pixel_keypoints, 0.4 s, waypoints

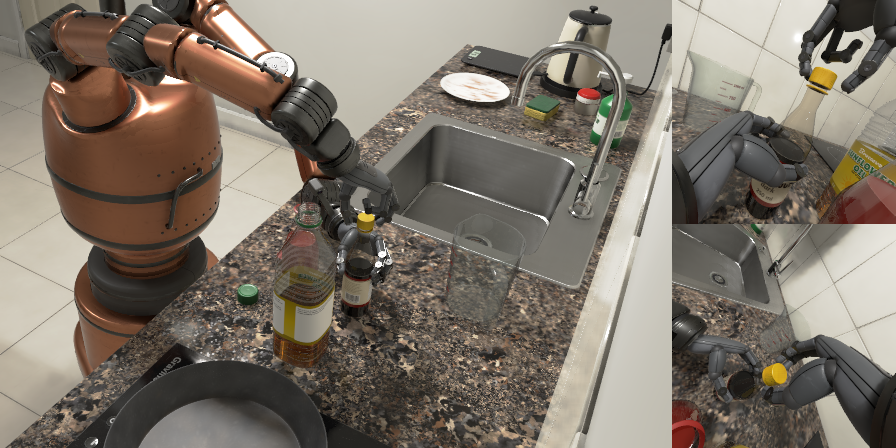R 44 -10 1035, -8 82 57, 98 -4 19, 35, tips 13 15 104, 20 63 105, 5 63 105, -8 34 55. L 37 77 1091, -22 69 -69, -97 -7 24, 41, tips 13 -13 104, 17 -66 105, 3 -66 105, -11 -64 102. Camera 780, 7 -81 -58

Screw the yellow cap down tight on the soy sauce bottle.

R536388500519490502536489497t500512499i500493499m500493499r500500500 L535493500508567499536570502t501471492i500516497m500509498r500504499
